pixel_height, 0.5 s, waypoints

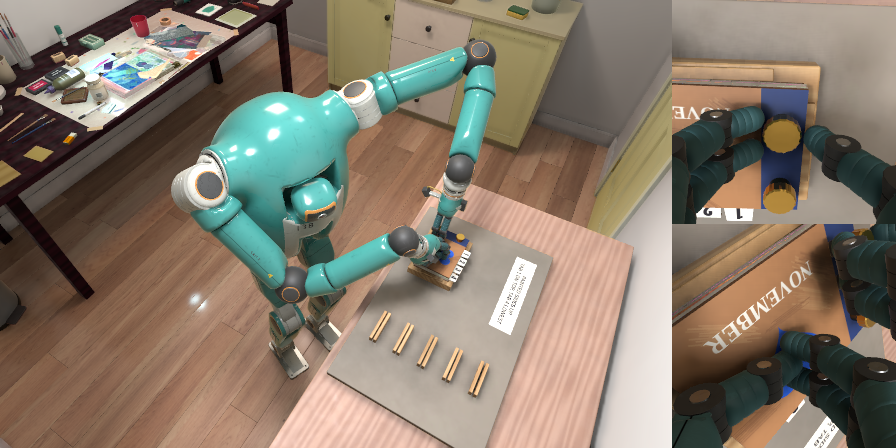R 291 1030 734, 54 76 36, 63 -65 42, 0, tips 0 3 143, 12 6 147, -12 6 147. L 315 1018 826, 1 100 1, 53 -1 85, 25, tips 0 21 145, 12 -20 147, -12 -20 147. Base. Camera 1100, 0 77 64, 100 0 0

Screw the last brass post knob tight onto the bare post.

R438255067500500501500t500500500i500494497m500494498 L443226082500511501492t500499500i500505500m500506500
